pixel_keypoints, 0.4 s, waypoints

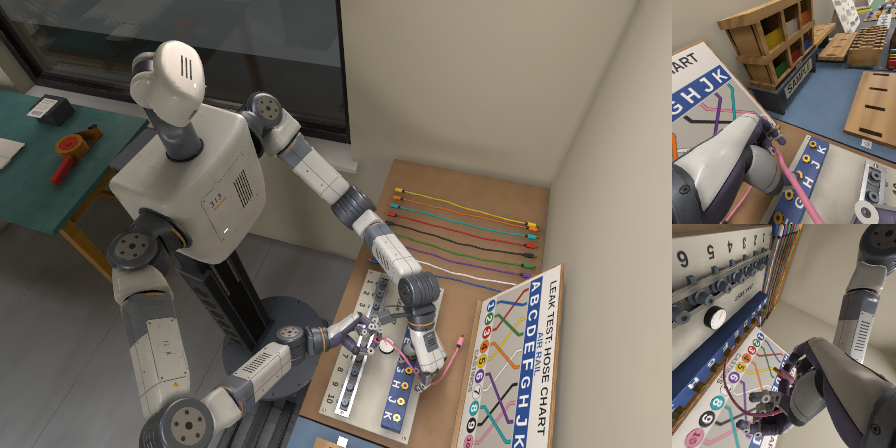R 110 287 1067, 91 42 -5, 38 -77 51, 1, tips 18 36 103, 19 58 109, 6 46 62, -10 44 56, -22 42 51. L 175 356 1041, -25 71 66, -51 -67 54, 30, tips 15 -16 125, 15 -78 125, 6 -43 75, -10 -41 65, -22 -39 59. Base. Camera 1203, -8 -58 -81

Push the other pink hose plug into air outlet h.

R500644500544679501546672498t502510495i502487491m500500499r500500500l500500500 L602672500577702498587725502t500500500i500500500m500499500r500500500l500500500 B500500500
